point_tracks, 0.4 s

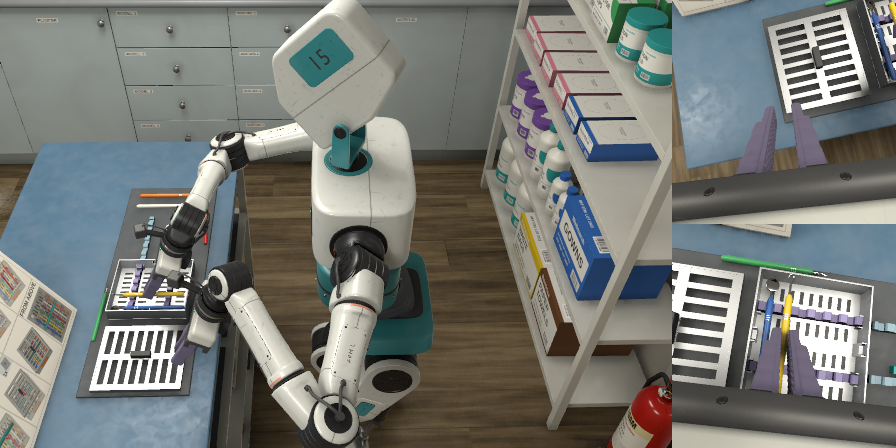R -434 156 1607, -48 64 60, -3 -70 71, 9. L -311 257 1377, -48 61 63, 5 -70 71, 20. Base. Camera 1299, 2 -72 -70
0: (165.8, 258.6, 1.535)
1: (147.5, 294.5, 1.597)
2: (149.5, 285.0, 1.617)
10: (200.9, 320.5, 1.301)
11: (181.4, 343.4, 1.391)
12: (177.0, 360.2, 1.362)
base: (0.000, 0.000, 0.000)

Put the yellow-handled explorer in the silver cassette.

0: (167.2, 264.6, 1.547)
1: (149.3, 298.6, 1.612)
2: (150.6, 292.0, 1.626)
10: (200.8, 320.6, 1.301)
11: (181.3, 343.5, 1.391)
12: (177.0, 360.2, 1.362)
